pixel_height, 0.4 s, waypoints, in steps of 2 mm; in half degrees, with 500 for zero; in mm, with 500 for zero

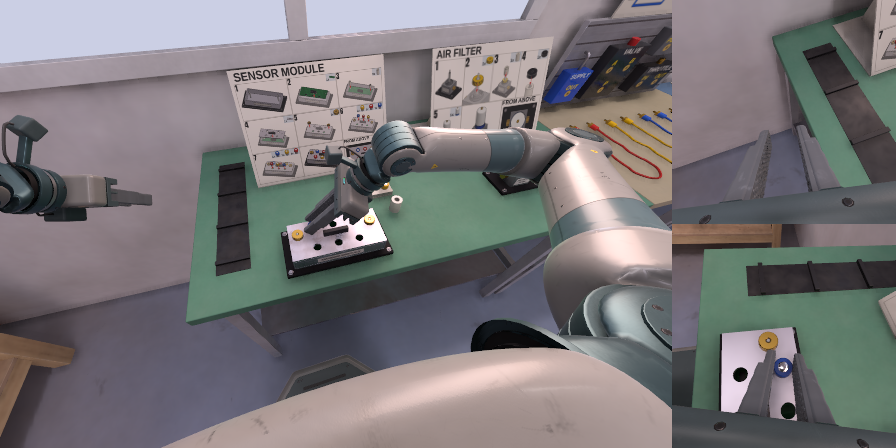R -57 454 340, -61 79 0, 0 0 100, 22. L -434 391 355, -3 79 61, 100 -1 5, 34. Camera 1372, 0 80 60, 100 0 0

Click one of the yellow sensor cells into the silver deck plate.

R310223459500500500515 L134199491
